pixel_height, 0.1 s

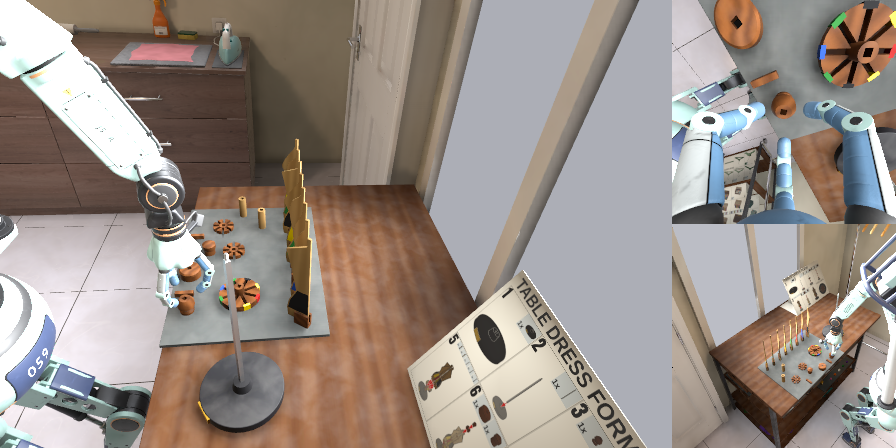R -272 642 593, 0 100 0, 71 0 -70, 50, tips 0 -33 146, 29 17 146, -29 17 147. Base. Camera 717, 4 61 79, 100 -7 0

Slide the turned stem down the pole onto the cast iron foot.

R182288074501500500499t500500500i500500500m500500500 B500500500
